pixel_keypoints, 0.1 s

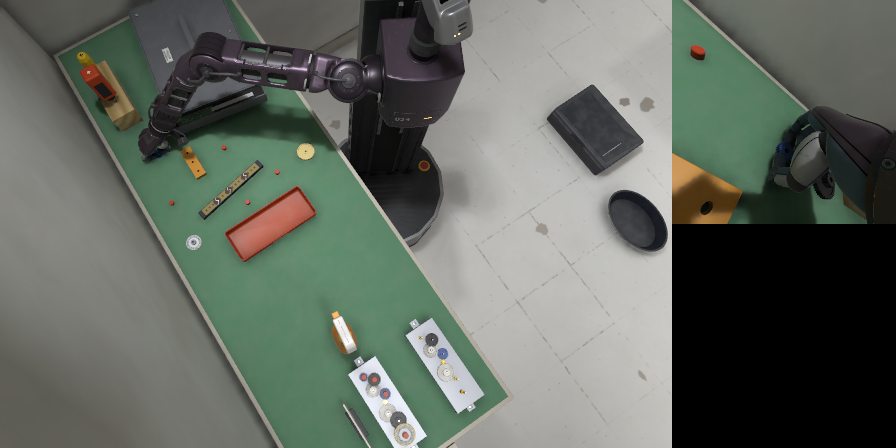R -520 -202 1486, 0 25 97, -87 47 -11, 8, tips 15 24 90, 15 53 91, 5 37 56, -8 35 50, -18 34 45. Base. Camera 2234, 0 -25 -97

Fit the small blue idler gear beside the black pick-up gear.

R308369488326391489320397490t500502499i500497499m500500501r500500500l500500500 B500500500
